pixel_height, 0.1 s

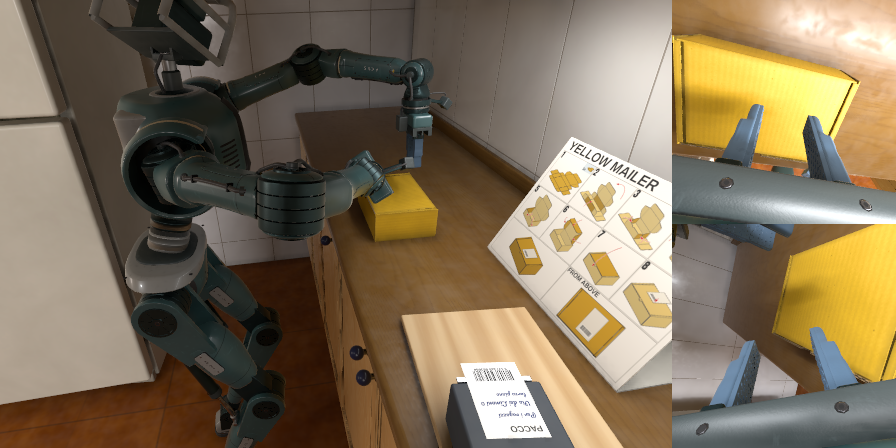R 89 399 944, 20 38 90, 51 75 -43, 49. L 188 381 1009, 2 100 -5, 15 -5 -99, 39. Base. Camera 552, -1 49 87, 100 2 0

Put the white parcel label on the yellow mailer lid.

R381176158520522513497 L409155183506500501500 B500500500
